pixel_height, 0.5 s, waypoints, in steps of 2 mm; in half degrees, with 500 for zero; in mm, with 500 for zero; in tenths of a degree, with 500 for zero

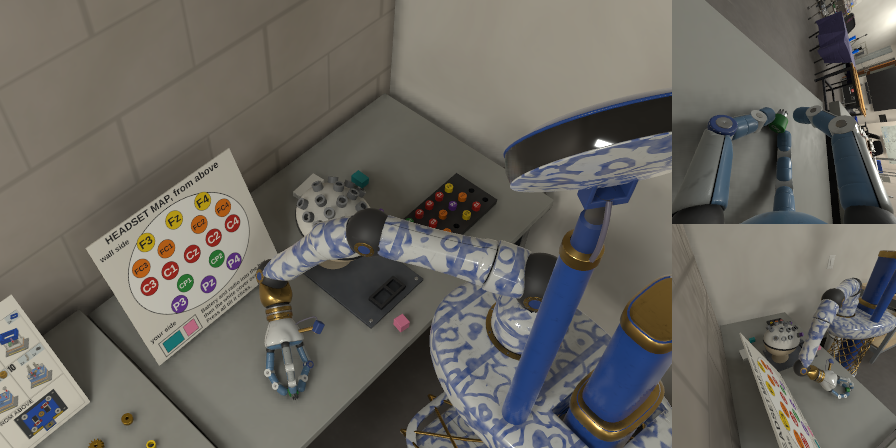R -107 1569 771, 19 44 -88, -80 -45 -39, 26, tips 0 -21 147, 18 10 147, -18 11 147. Base. Camera 2331, -1 79 61, 100 1 0

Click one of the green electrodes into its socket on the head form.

R291386380500500500478t500508498i491495497m509494497 B500500500
